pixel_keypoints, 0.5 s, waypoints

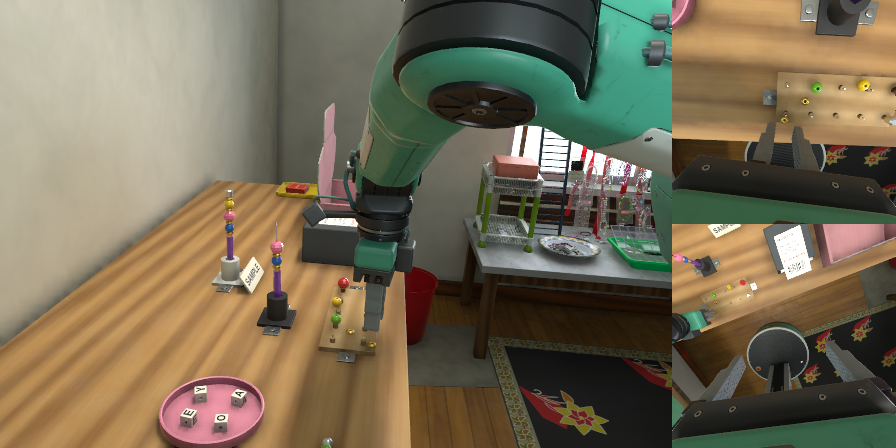R 188 -227 865, -5 94 33, 28 -31 91, 110. L 53 127 727, -5 94 33, 24 -31 92, 23. Base. Camera 414, 5 -94 -33

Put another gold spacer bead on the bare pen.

R621175500 L542552518538658516533681517 B500500500
